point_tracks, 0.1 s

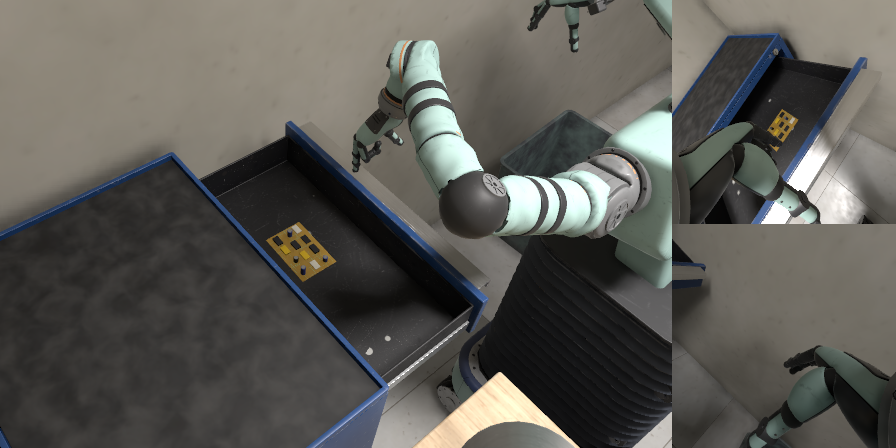R 422 -365 1240, -2 67 74, -64 -58 50, 81, tips 13 -10 103, 18 89 104, 3 90 105. L 76 -127 1170, 22 49 85, 85 -52 8, 58, tips 13 9 104, 13 -87 104, 5 -36 62. Camera 1824, 7 -63 -77
0: (570.4, -24.0, 1.151)
1: (573.8, 46.5, 1.214)
2: (531.6, 24.4, 1.265)
3: (0.013, -0.010, 0.103)
4: (0.018, 0.089, 0.104)
5: (0.003, 0.090, 0.105)
10: (364.9, 112.1, 1.068)
11: (394.3, 142.7, 1.173)
12: (358.4, 164.4, 1.167)
13: (0.013, 0.009, 0.104)
14: (0.013, -0.087, 0.104)
15: (0.005, -0.036, 0.062)

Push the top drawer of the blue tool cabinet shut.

0: (570.3, -24.0, 1.151)
1: (573.7, 46.4, 1.215)
2: (531.4, 24.3, 1.266)
10: (380.2, 104.1, 1.094)
11: (414.7, 131.5, 1.192)
12: (379.5, 153.8, 1.195)
14: (0.012, -0.087, 0.105)
